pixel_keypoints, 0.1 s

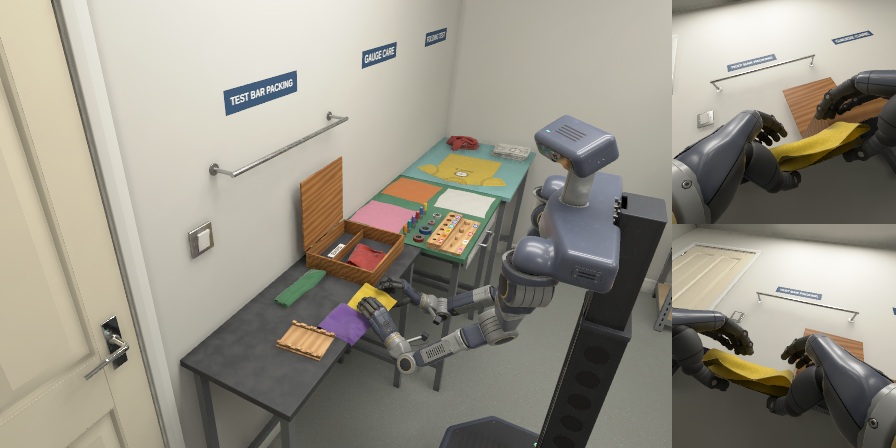R 168 261 1680, -98 20 4, -20 -91 -36, 63, tips 15 9 124, 21 86 125, 4 87 125, -13 86 122, -27 87 109. L 116 297 1618, -49 -16 86, 26 91 32, 58, tips 15 -10 124, 21 -83 125, 4 -84 125, -13 -83 121, -27 -85 109. Base. Camera 1831, 1 -88 -48

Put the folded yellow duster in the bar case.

R580597497549619496545593498t500506500i500497500m500498500r500496500l500497500 L555644496537639495533614497t500496500i500503500m500502500r500503500l500503500 B500500500
